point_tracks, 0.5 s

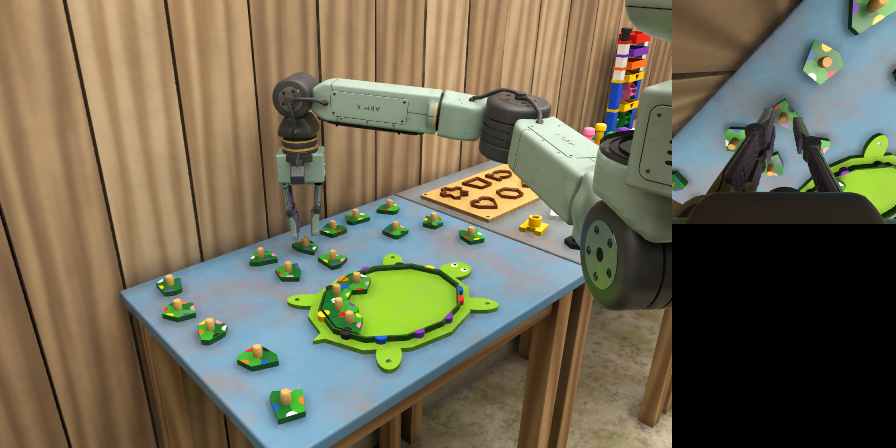R -59 3 1080, 3 91 41, 100 -2 -4, 23. Base. Camera 497, -3 -91 -41
0: (300.2, 163.9, 1.030)
1: (292.4, 224.7, 1.081)
2: (315.2, 224.3, 1.079)
base: (0.000, 0.000, 0.000)

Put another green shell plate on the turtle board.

0: (300.7, 172.9, 1.038)
1: (293.1, 232.9, 1.088)
2: (315.7, 232.5, 1.087)
